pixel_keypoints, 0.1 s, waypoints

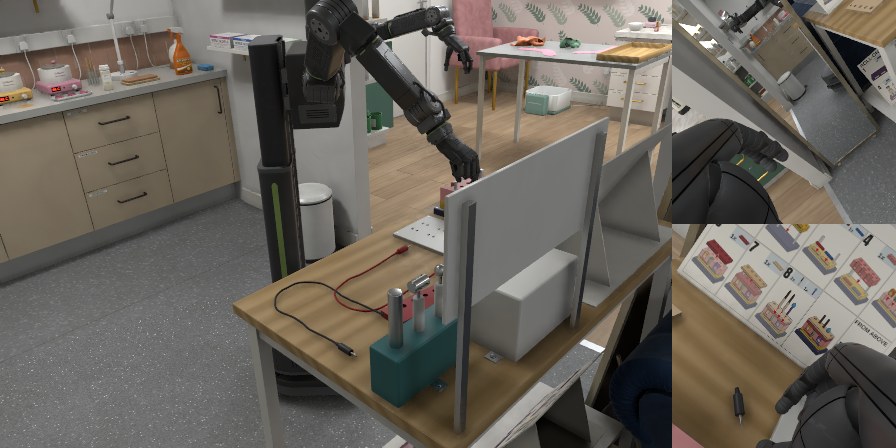R 312 -106 1375, 18 84 52, 72 25 -65, 13, tips 13 21 104, 13 58 105, 6 37 62, -9 34 55, -18 33 50. L 427 -548 2022, 6 90 43, -70 -27 67, 77, tips 13 5 105, 20 -84 106, 5 -84 106, -8 -34 55, -18 -33 50. Base. Camera 1495, -6 -90 -43

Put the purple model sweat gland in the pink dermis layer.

R629379457626450454636454457t500500500i500500500m500501500r500500500l500500498 L620216500607266502631270498t500501500m500501500r500500500l500500500 B500500500
